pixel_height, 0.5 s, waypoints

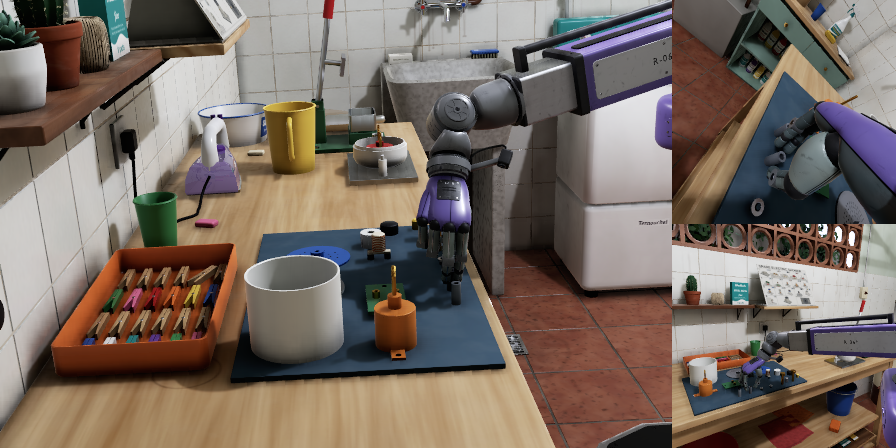R 145 472 1168, -9 100 1, -12 0 -99, 26, tips 15 27 122, 23 68 123, 7 68 123, -8 32 78, -18 32 70. Base. Camera 513, -2 32 95, 100 6 0

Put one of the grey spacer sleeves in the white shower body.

R451268041500500500482t500508500i500492500m500488500r500500500l500500501 B500500500
